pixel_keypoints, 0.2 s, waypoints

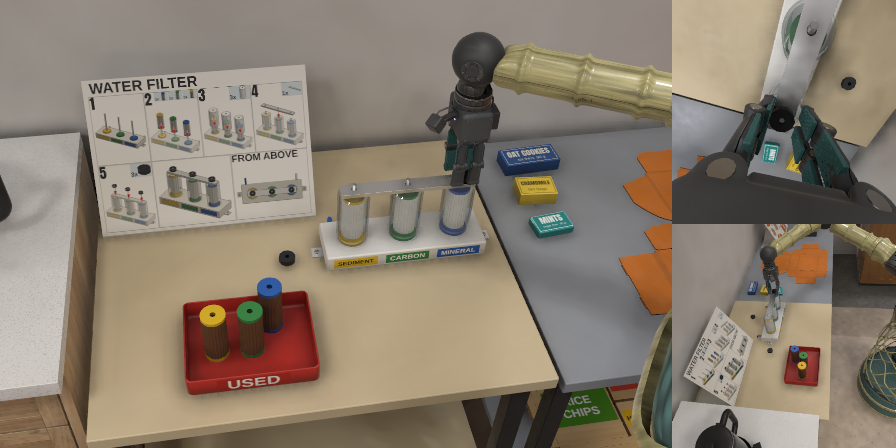R 230 -102 1480, -1 72 69, -18 -68 71, 34. Camera 1132, 2 -72 -70

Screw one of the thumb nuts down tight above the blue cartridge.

R633339500627432501620406499
